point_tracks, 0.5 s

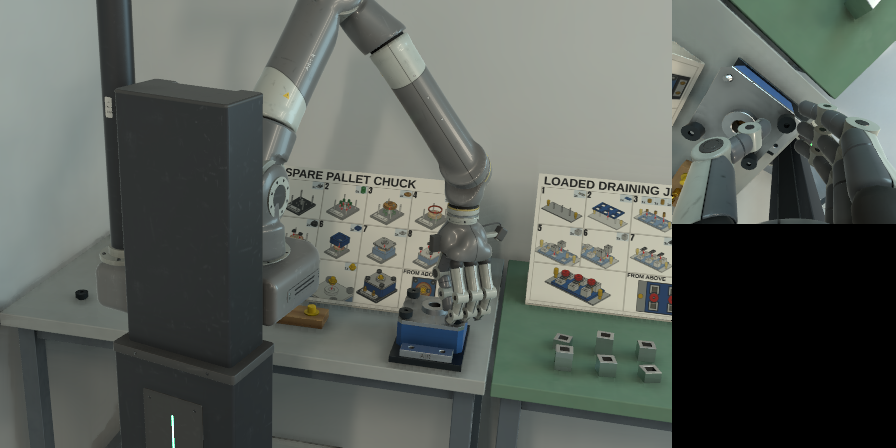R 233 159 1691, -2 95 31, 40 29 -87, 35, tips 0 -30 176, 30 27 178, 0 28 178, -30 27 178. Base. Camera 1575, 3 -94 -34
0: (459.5, 246.7, 1.654)
1: (448.4, 300.1, 1.715)
2: (463.1, 310.7, 1.668)
3: (0.000, -0.030, 0.176)
4: (0.030, 0.027, 0.178)
5: (0.000, 0.028, 0.178)
6: (-0.030, 0.027, 0.178)
base: (0.000, 0.000, 0.000)

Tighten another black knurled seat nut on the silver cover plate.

0: (457.5, 247.5, 1.648)
1: (440.6, 305.4, 1.690)
2: (469.3, 305.9, 1.687)
3: (0.000, -0.029, 0.176)
5: (0.000, 0.029, 0.178)
